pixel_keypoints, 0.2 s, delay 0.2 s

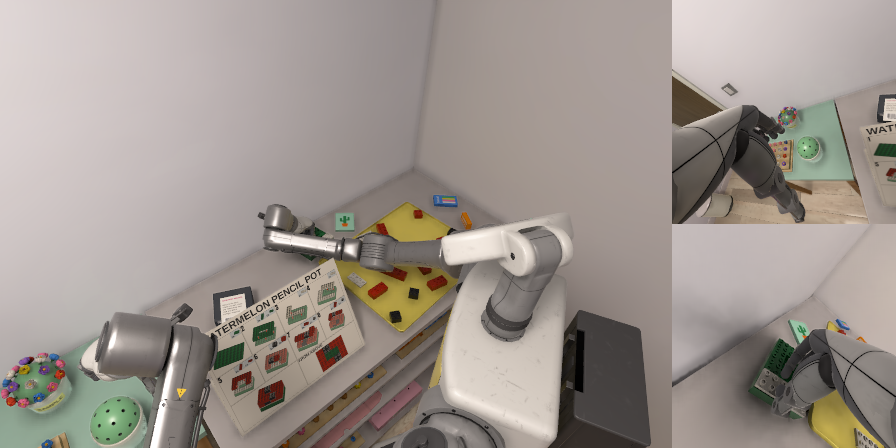R -126 65 1499, 1 73 68, 64 -53 56, 3, tips 17 36 123, 19 65 124, 7 47 80, -11 43 71. L -351 266 712, 1 73 68, 91 28 -32, 104, tips 9 10 133, 25 -112 135, 6 -113 135, -11 -113 131. Base. Camera 1913, -1 -73 -68

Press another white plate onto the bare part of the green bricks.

R463490501464528503466524499t502510500i501491500m500500501r500500500 L272670500326747500273705500
